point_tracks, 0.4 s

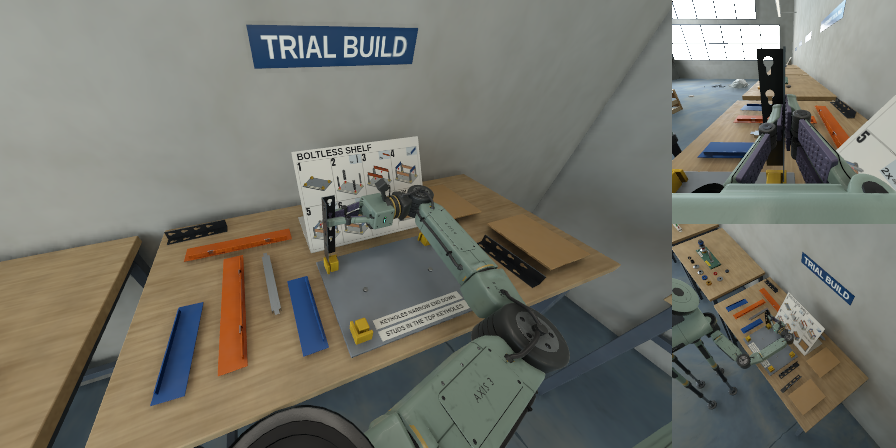R -8 -9 548, -94 21 -26, -34 -59 73, 2. Base. Head -20 39. Camera 506, 0 -78 -63
0: (375.4, 209.6, 0.579)
1: (333.0, 221.8, 0.540)
2: (330.1, 216.7, 0.555)
base: (0.000, 0.000, 0.000)
head: (-0.344, 0.681)

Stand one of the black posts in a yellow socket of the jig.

0: (375.9, 214.5, 0.587)
1: (333.9, 226.3, 0.548)
2: (331.3, 221.4, 0.563)
